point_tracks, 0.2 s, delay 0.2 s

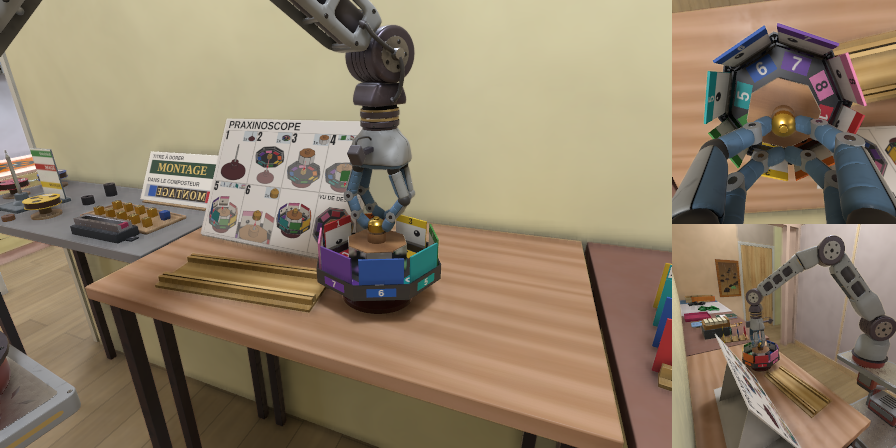R 75 -10 669, 5 93 37, -87 -14 48, 21, tips 19 -19 146, 18 18 146, -18 6 142, -18 -6 142. Base. Camera 380, -5 -93 -37
0: (379.0, 145.3, 0.624)
1: (391.0, 218.5, 0.659)
2: (368.7, 215.2, 0.678)
3: (0.019, -0.019, 0.146)
4: (0.018, 0.018, 0.146)
5: (-0.018, 0.006, 0.142)
6: (-0.018, -0.006, 0.142)
base: (0.000, 0.000, 0.000)

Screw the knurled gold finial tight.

0: (385.2, 146.4, 0.611)
1: (387.3, 222.1, 0.644)
2: (384.1, 216.5, 0.667)
3: (0.019, -0.005, 0.141)
4: (0.018, -0.001, 0.139)
5: (-0.018, 0.001, 0.139)
6: (-0.018, 0.000, 0.139)
